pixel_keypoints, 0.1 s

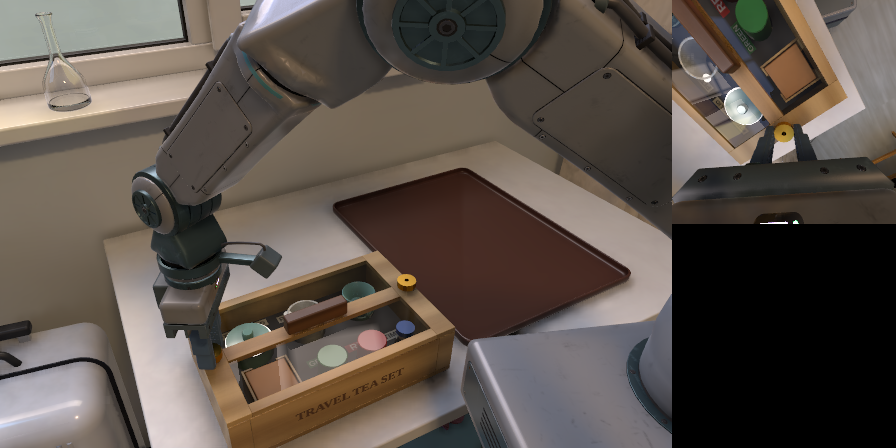R -157 155 661, 2 84 55, -5 55 -84, 26. Base. Camera 594, -1 -84 -55

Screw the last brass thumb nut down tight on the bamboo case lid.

R359570499381668491368698508 B500500500
